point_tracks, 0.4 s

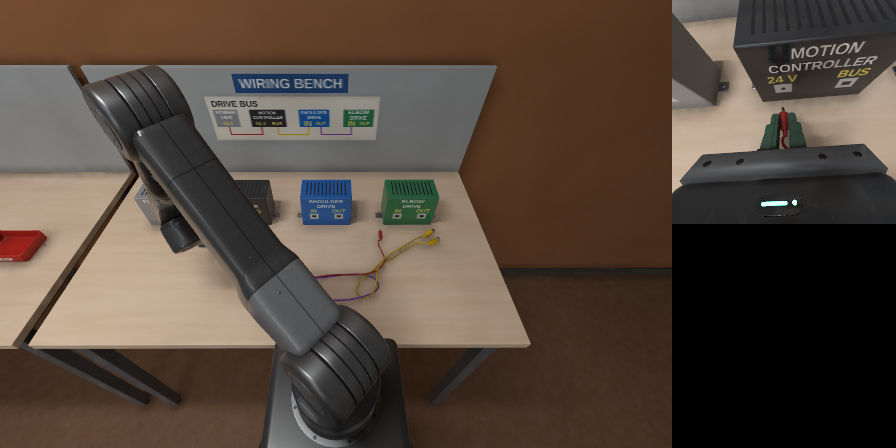R -363 14 960, 0 -5 100, 100 0 0, 11. Base. Head 0 48. Camera 777, 0 -67 -74
0: (201.4, 230.6, 0.840)
1: (213.0, 227.5, 0.960)
2: (223.1, 227.5, 0.960)
base: (0.000, 0.000, 0.000)
head: (-0.001, 0.837)

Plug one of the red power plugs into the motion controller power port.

0: (201.6, 230.1, 0.841)
1: (214.9, 227.1, 0.961)
2: (221.5, 227.1, 0.961)
